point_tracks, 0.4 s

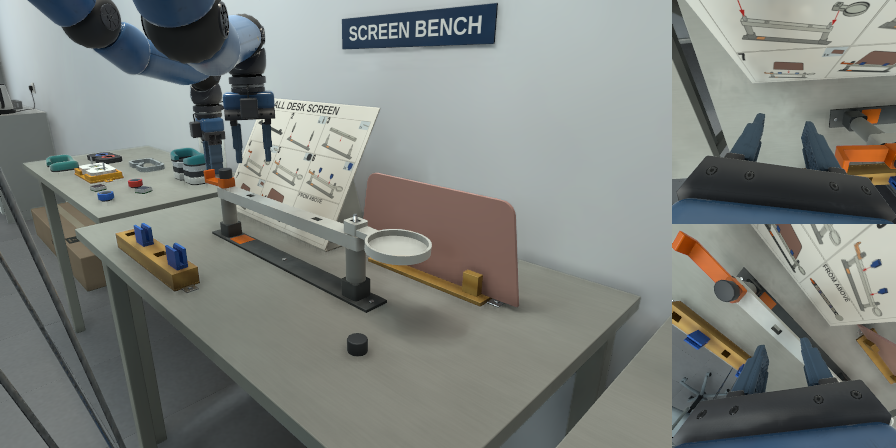R -165 -138 957, 2 94 33, 99 -7 13, 46. L -306 -144 1201, 3 94 33, 45 28 -85, 53. Base. Camera 387, -2 -94 -33
0: (247.6, 92.5, 0.917)
1: (236.0, 155.3, 0.952)
2: (269.2, 153.5, 0.961)
10: (208.1, 117.4, 1.162)
11: (216.9, 168.6, 1.170)
12: (210.2, 163.4, 1.232)
base: (0.000, 0.000, 0.000)

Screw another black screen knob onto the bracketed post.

0: (247.6, 91.3, 0.910)
1: (235.9, 154.5, 0.946)
2: (269.4, 152.7, 0.955)
10: (207.8, 116.0, 1.155)
11: (216.7, 167.5, 1.164)
12: (210.0, 162.1, 1.226)
base: (-0.001, -0.001, -0.001)
